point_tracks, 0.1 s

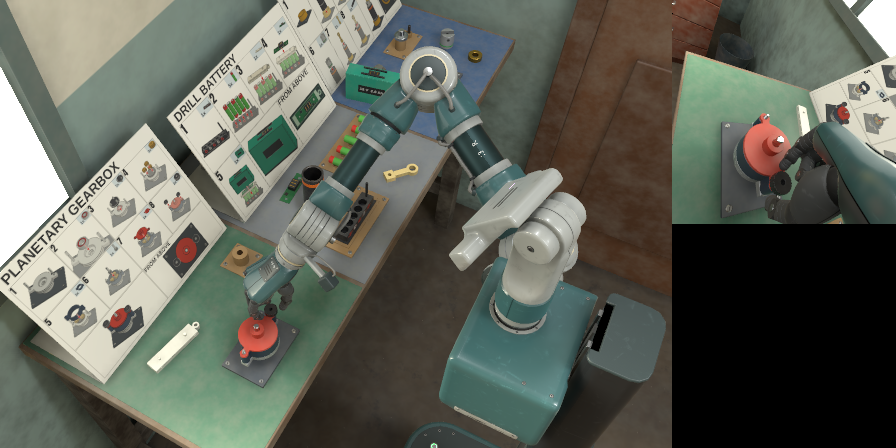R -125 166 1340, 1 58 81, -90 36 -25, 18, tips 15 23 124, 15 71 126, 6 43 74, -10 41 66, -22 39 60. Base. Camera 1265, -2 -59 -81
0: (264.3, 276.5, 1.242)
1: (279.4, 305.1, 1.344)
2: (261.0, 313.0, 1.335)
3: (0.015, 0.023, 0.124)
4: (0.015, 0.071, 0.126)
5: (0.006, 0.043, 0.074)
6: (-0.010, 0.041, 0.066)
7: (-0.022, 0.039, 0.060)
base: (0.000, 0.000, 0.000)

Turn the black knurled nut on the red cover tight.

0: (263.9, 275.5, 1.243)
1: (277.9, 303.2, 1.346)
2: (260.6, 313.2, 1.333)
6: (-0.010, 0.041, 0.065)
7: (-0.021, 0.039, 0.060)
